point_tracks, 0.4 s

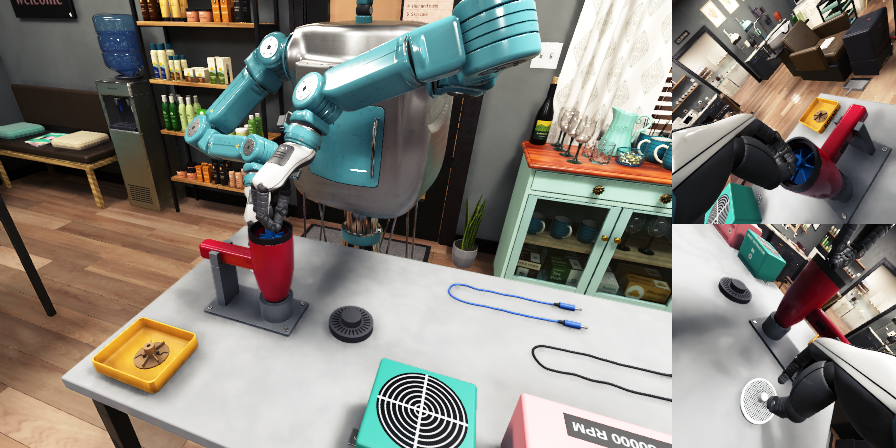R -172 52 848, -2 88 48, -7 48 -87, 12, tips 15 28 124, 15 66 125, 6 44 74. L -106 -3 634, -2 88 47, 58 -38 72, 0, tips 15 -42 122, 23 -52 124, 6 -54 124. Base. Camera 518, 1 -88 -48
0: (257.3, 198.7, 0.790)
1: (263.4, 241.5, 0.862)
2: (260.1, 248.8, 0.834)
3: (0.015, 0.028, 0.124)
4: (0.015, 0.066, 0.125)
5: (0.006, 0.044, 0.074)
10: (270.4, 154.9, 0.577)
11: (278.7, 219.0, 0.641)
12: (270.8, 223.3, 0.627)
13: (0.015, -0.042, 0.122)
14: (0.023, -0.052, 0.124)
15: (0.006, -0.054, 0.124)
base: (0.000, 0.000, 0.000)

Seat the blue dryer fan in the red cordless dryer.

0: (257.3, 198.9, 0.790)
1: (263.4, 241.7, 0.862)
2: (260.1, 249.0, 0.834)
10: (273.1, 166.7, 0.586)
11: (282.3, 227.9, 0.653)
12: (272.7, 233.5, 0.635)
13: (0.015, -0.037, 0.124)
14: (0.024, -0.058, 0.126)
15: (0.006, -0.057, 0.125)
